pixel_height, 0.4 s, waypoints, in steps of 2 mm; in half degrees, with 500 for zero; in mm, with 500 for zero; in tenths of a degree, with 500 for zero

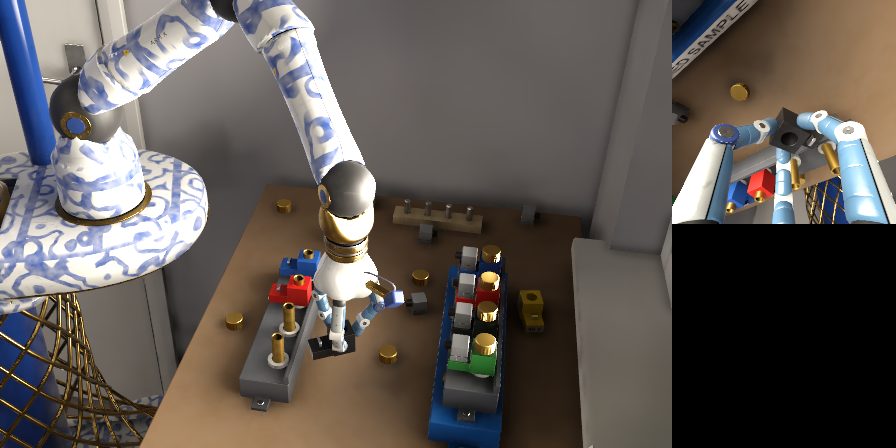R 12 844 919, -1 100 1, -96 0 -28, 29, tips 0 -16 145, 23 12 146, -21 12 146. Base. Camera 1758, 0 58 82, 100 0 0

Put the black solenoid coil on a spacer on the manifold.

R304289478500541505485t500511495i480490491m520490490 B500500500
